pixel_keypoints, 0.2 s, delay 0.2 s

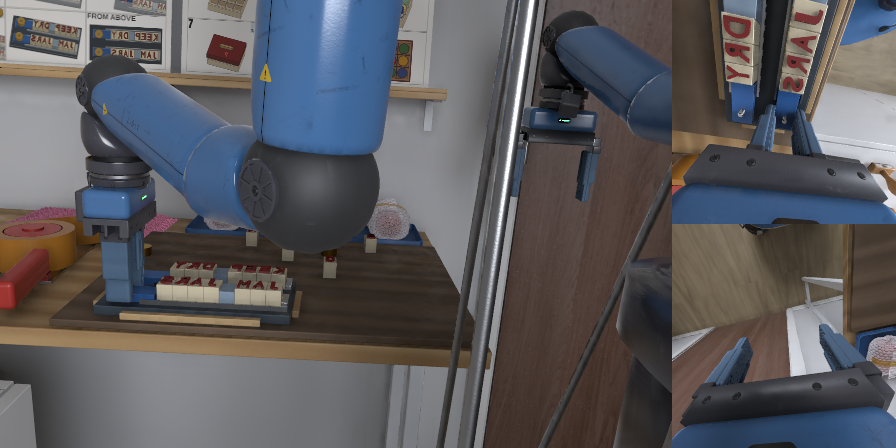R 326 -52 868, -6 97 25, -100 -7 4, 94. L -248 72 663, -6 96 26, -1 26 -96, 26. Base. Camera 288, 6 -97 -25

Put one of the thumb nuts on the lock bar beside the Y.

R721330500 L286440499281603491299575507 B500500500
